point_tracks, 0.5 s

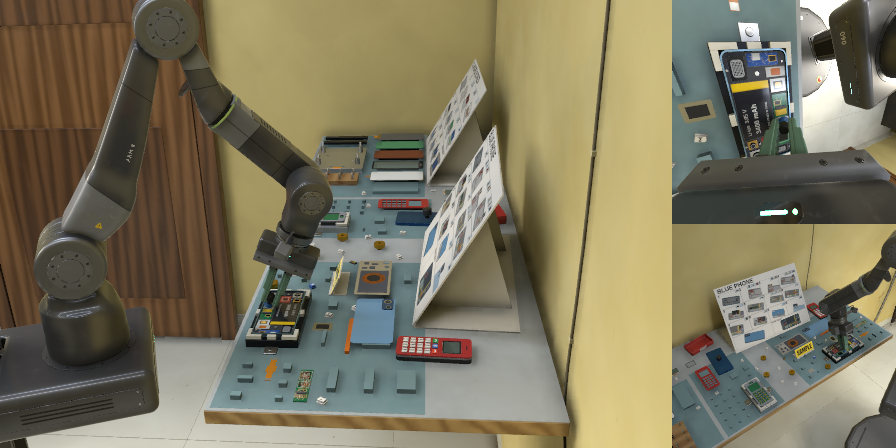R -122 137 1389, -34 85 41, -94 -35 -5, 12. Base. Camera 712, -4 -92 -39
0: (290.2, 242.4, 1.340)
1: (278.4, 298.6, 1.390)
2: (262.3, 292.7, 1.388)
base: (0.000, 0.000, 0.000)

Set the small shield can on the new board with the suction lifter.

0: (281.3, 230.5, 1.343)
1: (274.8, 288.5, 1.390)
2: (264.3, 286.6, 1.388)
